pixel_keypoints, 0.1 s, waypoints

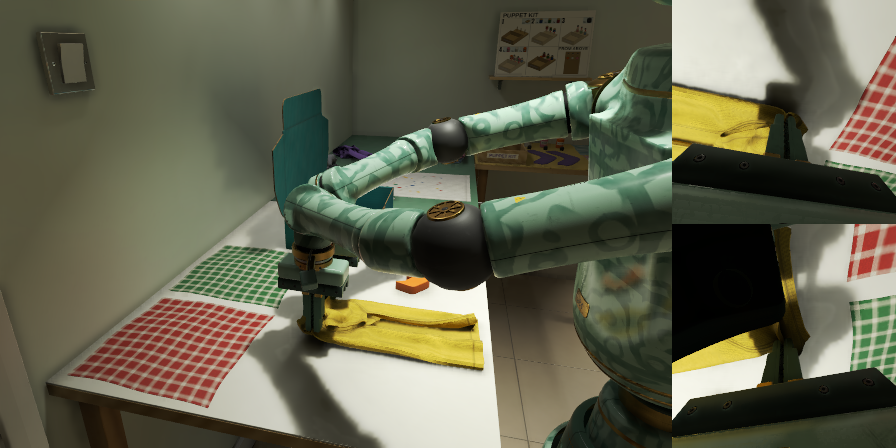R -11 134 896, -2 92 38, -97 -11 21, 3. L -38 173 794, -1 93 38, -96 -11 24, 3. Base. Camera 1266, 0 -93 -37

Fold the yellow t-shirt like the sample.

R498494488506581487491578489 L481530487475622487491625485 B500500500
